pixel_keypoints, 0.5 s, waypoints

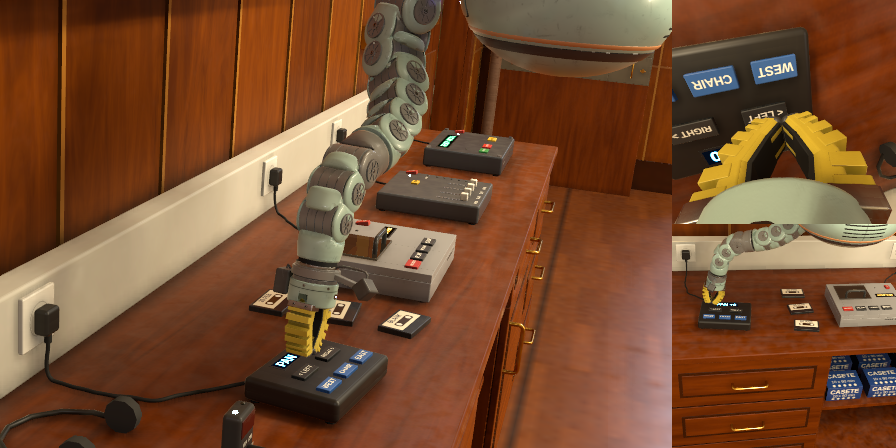R -46 176 1449, -16 98 10, -37 3 -93, 0. Camera 659, 9 -96 -28

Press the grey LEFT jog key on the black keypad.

R480587507469706507462710505
